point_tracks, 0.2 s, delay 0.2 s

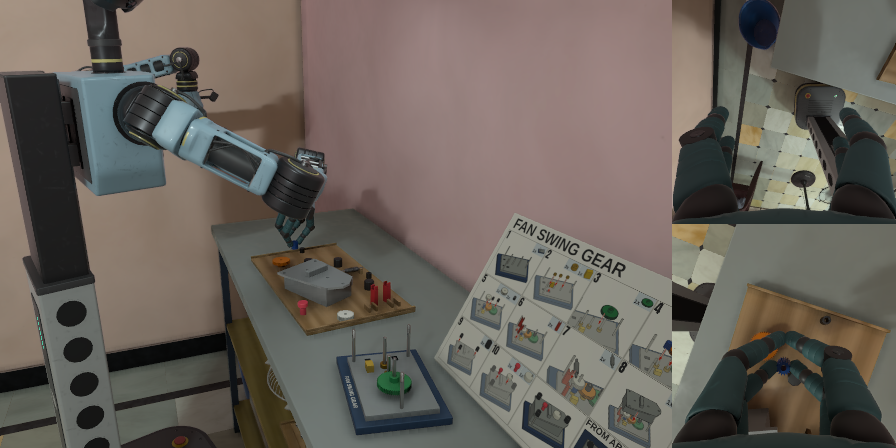R -116 33 1419, -23 80 56, 75 -22 62, 0, tips 19 -5 131, 19 8 131, -19 13 131, -19 -14 131. L -426 -258 1630, 1 95 31, 57 25 -78, 112, tips 19 66 131, 19 -66 131, -19 -66 131, -19 66 131. Base. Camera 555, -1 -95 -31
0: (299.1, 197.6, 1.352)
1: (286.9, 236.8, 1.413)
2: (293.1, 235.0, 1.425)
3: (0.019, -0.005, 0.131)
4: (0.019, 0.008, 0.131)
5: (-0.019, 0.013, 0.131)
6: (-0.019, -0.014, 0.131)
10: (187.2, 94.7, 1.593)
11: (199.6, 138.9, 1.579)
12: (183.3, 133.5, 1.682)
13: (0.019, 0.066, 0.131)
14: (0.019, -0.066, 0.131)
15: (-0.019, -0.066, 0.131)
16: (-0.019, 0.066, 0.131)
base: (0.000, 0.000, 0.000)

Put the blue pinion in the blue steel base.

0: (313.9, 199.4, 1.240)
1: (299.9, 241.9, 1.300)
2: (306.5, 239.9, 1.313)
3: (0.019, -0.001, 0.130)
4: (0.019, 0.003, 0.129)
5: (-0.019, 0.008, 0.129)
6: (-0.019, -0.009, 0.130)
10: (187.3, 94.6, 1.592)
11: (199.7, 138.8, 1.578)
12: (183.3, 133.3, 1.681)
